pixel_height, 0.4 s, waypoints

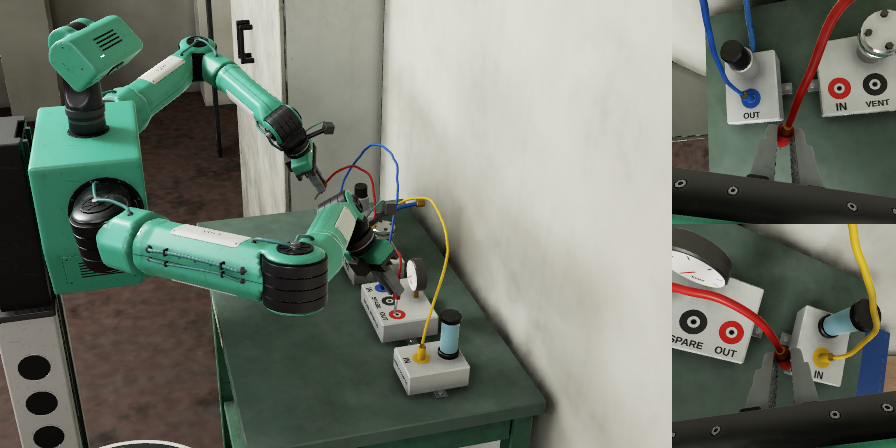R 118 942 1455, 53 85 0, 57 -36 -74, 14. L -40 930 1919, 42 88 23, 0 25 -97, 14. Base. Camera 1103, 0 48 88, 100 0 0

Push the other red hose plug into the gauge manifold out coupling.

R395280151536532483486 L345198154490477465486 B500500500
